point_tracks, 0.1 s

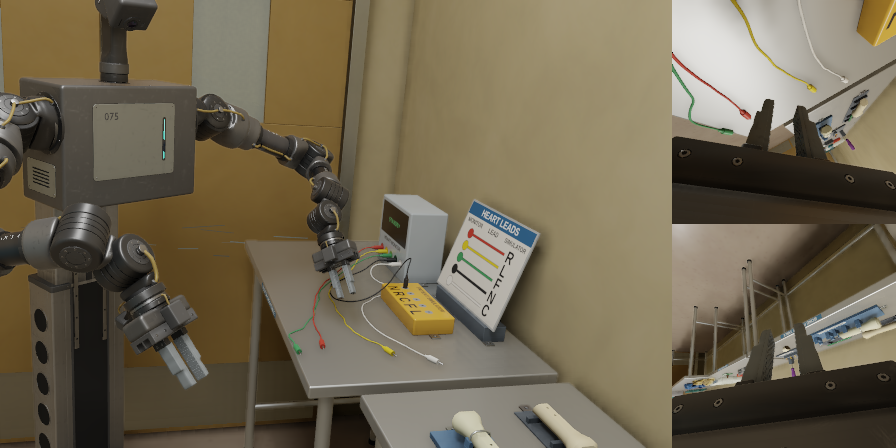R -224 238 1028, 53 85 -2, 38 -21 90, 24. L 25 170 1656, 27 90 -34, 86 -39 -34, 24. Base. Camera 688, 9 -96 -26
0: (152.1, 309.5, 1.031)
1: (184.2, 380.6, 1.009)
2: (200.3, 368.7, 1.048)
10: (332.1, 247.0, 1.697)
11: (352.4, 287.3, 1.648)
12: (337.4, 293.4, 1.663)
base: (0.000, 0.000, 0.000)

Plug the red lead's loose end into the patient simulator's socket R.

0: (152.0, 309.5, 1.031)
1: (184.1, 380.5, 1.009)
2: (200.2, 368.7, 1.048)
10: (329.6, 249.7, 1.678)
11: (347.5, 291.8, 1.630)
12: (331.2, 296.6, 1.640)
